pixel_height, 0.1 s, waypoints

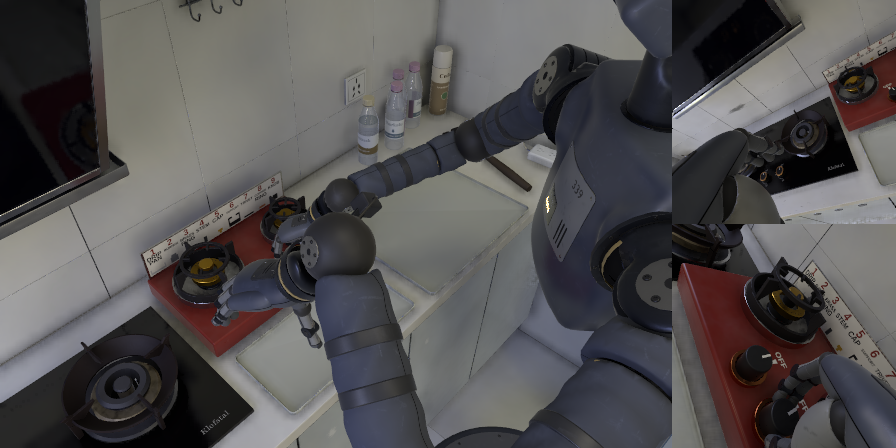R -120 944 911, -3 100 1, -99 -3 13, 27, tips 13 23 123, 24 66 124, 6 65 123, -10 42 56, -22 41 51. L -95 589 460, -1 100 0, 88 1 -48, 96, tips 15 12 123, 21 -106 124, 4 -106 125, -13 -107 122, -28 -104 102. Base. Camera 1026, -2 67 74, 100 3 0

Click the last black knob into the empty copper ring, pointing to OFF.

R293261079500500500486t505532490i498487497m500489496r500499501l500500500 L270321435500499499500 B500500500
